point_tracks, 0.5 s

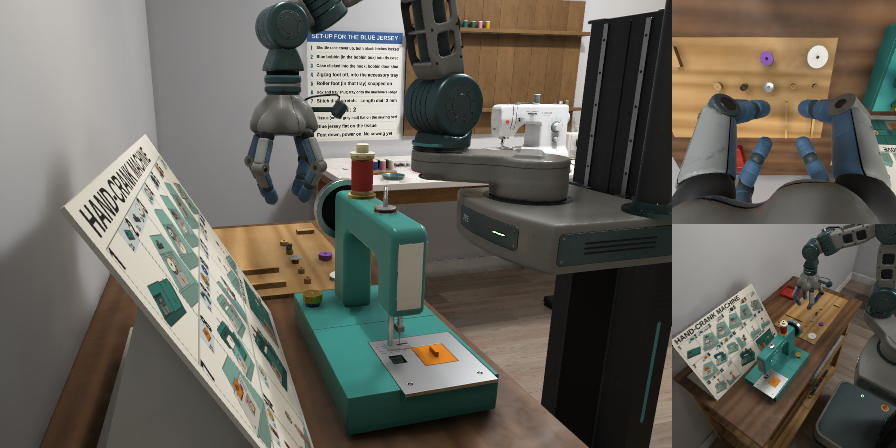R -87 -58 879, -1 97 26, -49 22 -84, 55, tips 0 -37 158, 38 0 157, 0 37 158, -37 0 157. Base. Camera 324, 0 -97 -26
0: (282.6, 117.3, 0.848)
1: (296.2, 185.4, 0.910)
2: (270.9, 192.8, 0.847)
3: (0.000, -0.037, 0.158)
4: (0.038, 0.000, 0.157)
5: (0.000, 0.037, 0.158)
6: (-0.037, 0.000, 0.157)
base: (0.000, 0.000, 0.000)

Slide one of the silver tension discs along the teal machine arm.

0: (276.9, 79.6, 0.723)
1: (293.4, 161.5, 0.786)
2: (263.6, 168.1, 0.722)
4: (0.037, 0.000, 0.157)
